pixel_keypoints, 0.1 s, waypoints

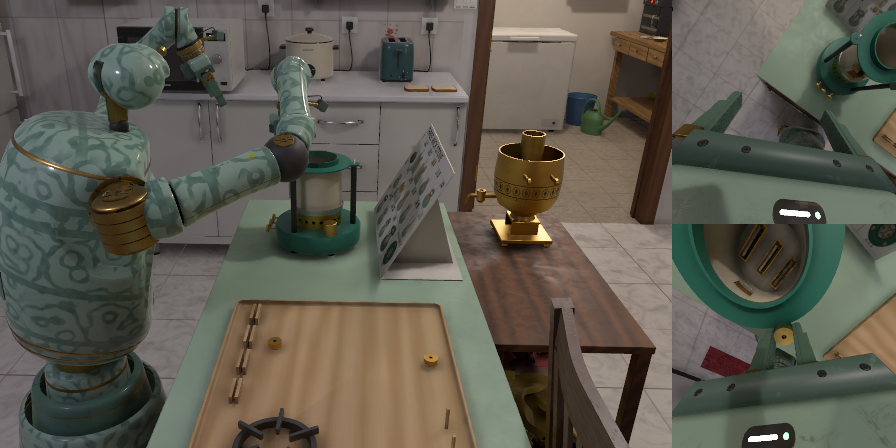R -103 -143 1477, 0 91 41, 74 28 -62, 24. L -316 -338 1634, 38 76 52, 38 38 -84, 110. Base. Camera 705, 1 -91 -41

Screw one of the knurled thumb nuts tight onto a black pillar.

R455336500449406502465413498 L358248500386317500376302500 B500500500
